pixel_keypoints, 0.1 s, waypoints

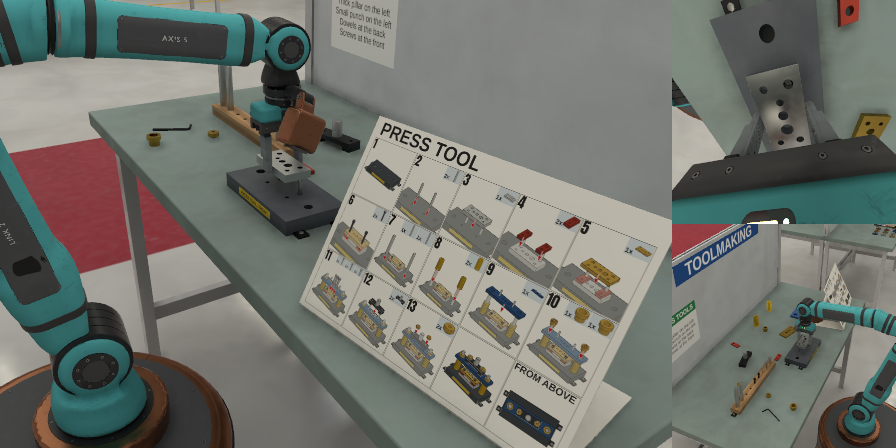R -102 -119 1182, -3 88 48, 83 -24 49, 56. Base. Camera 1418, 3 -88 -48

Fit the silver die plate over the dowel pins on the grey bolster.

R446325504431418507461409502 B500500500
